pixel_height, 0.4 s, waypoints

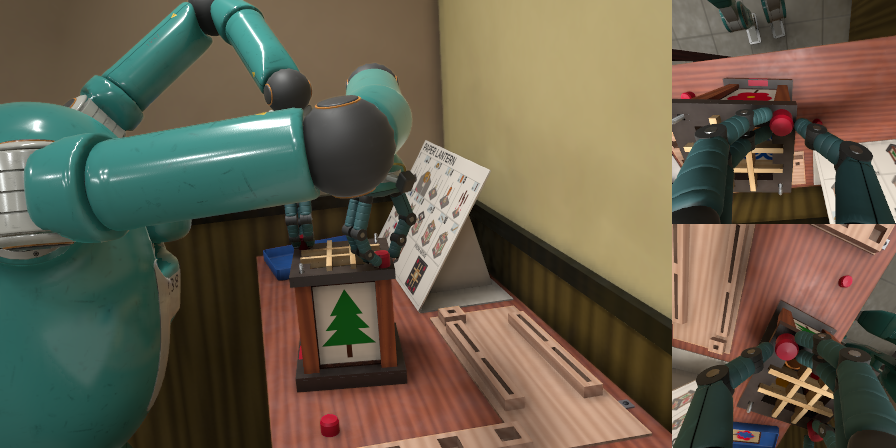R 43 299 883, -1 100 0, -86 0 -51, 23, tips 0 -20 146, 12 20 147, -12 20 147. L -80 299 1004, 0 100 1, 2 -1 100, 24, tips 0 20 145, 12 -20 146, -12 -20 146. Base. Camera 506, -2 27 96, 100 9 0

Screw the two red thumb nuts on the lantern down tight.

R382251206500462500480t500508498i500493498m500494498 L303235205500462500480t500499500i500501500m500507500 B500500500
